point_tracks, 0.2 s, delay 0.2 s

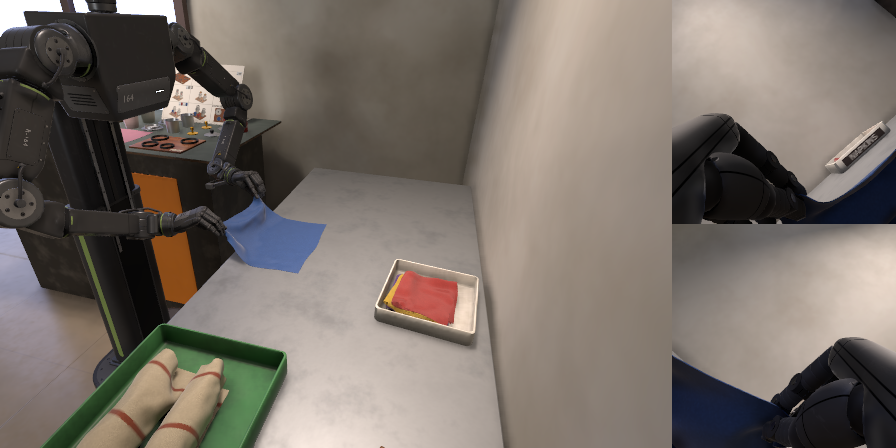R -309 13 1016, 79 48 38, 60 -73 -32, 0, tips 13 35 105, 19 42 106, 2 39 105, -11 38 102, -23 40 92. L -255 -91 1211, 61 79 -12, -51 50 70, 0, tips 12 -35 106, 18 -43 106, 2 -39 106, -11 -38 102, -23 -39 92. Base. Camera 1383, 3 -88 -48
0: (178.9, 205.6, 0.970)
1: (219.0, 230.6, 1.019)
2: (222.7, 225.2, 1.012)
3: (0.013, 0.035, 0.105)
4: (0.019, 0.042, 0.106)
5: (0.002, 0.039, 0.105)
6: (-0.011, 0.038, 0.102)
7: (-0.023, 0.040, 0.092)
10: (234.7, 166.3, 1.225)
11: (254.8, 196.5, 1.218)
12: (257.1, 193.1, 1.204)
13: (0.012, -0.035, 0.106)
14: (0.018, -0.043, 0.106)
15: (0.002, -0.039, 0.106)
16: (-0.011, -0.038, 0.102)
17: (-0.023, -0.039, 0.092)
base: (0.000, 0.000, 0.000)

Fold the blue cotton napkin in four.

0: (179.9, 199.5, 0.960)
1: (219.6, 225.8, 1.009)
2: (223.5, 220.5, 1.002)
3: (0.016, 0.060, 0.093)
4: (0.016, 0.028, 0.099)
5: (0.004, 0.032, 0.101)
6: (-0.011, 0.039, 0.102)
10: (236.3, 161.5, 1.215)
11: (256.6, 192.1, 1.208)
12: (258.9, 188.7, 1.194)
13: (0.015, -0.064, 0.093)
14: (0.016, -0.026, 0.098)
15: (0.004, -0.032, 0.102)
17: (-0.023, -0.040, 0.092)
